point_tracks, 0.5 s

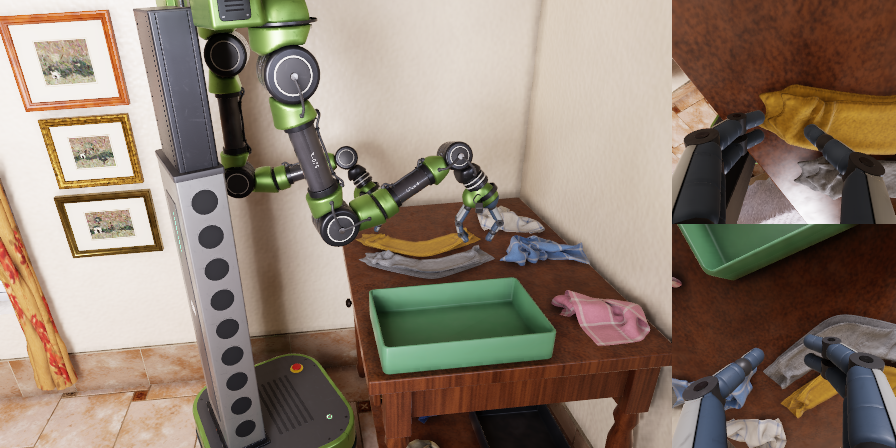R 380 31 1359, 5 90 44, -98 -4 20, 43, tips 0 -31 145, 12 30 147, -12 30 146. L 105 6 1655, 5 90 44, 87 18 -46, 43, tips 0 31 146, 12 -29 147, -12 -29 147. Base. Camera 1542, -5 -90 -43
0: (479.4, 193.3, 1.307)
1: (488.4, 235.0, 1.353)
2: (464.1, 234.0, 1.365)
3: (0.000, -0.031, 0.145)
4: (0.012, 0.030, 0.147)
5: (-0.012, 0.030, 0.146)
10: (366.3, 190.9, 1.603)
11: (375.8, 226.5, 1.641)
12: (358.5, 223.1, 1.669)
13: (0.000, 0.031, 0.146)
14: (0.012, -0.029, 0.147)
15: (-0.012, -0.029, 0.147)
base: (0.000, 0.000, 0.000)

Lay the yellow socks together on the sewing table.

0: (479.5, 193.3, 1.307)
1: (488.5, 235.0, 1.353)
2: (464.1, 234.0, 1.365)
3: (0.000, -0.030, 0.145)
10: (368.9, 197.5, 1.613)
11: (378.4, 232.7, 1.651)
12: (361.5, 229.4, 1.680)
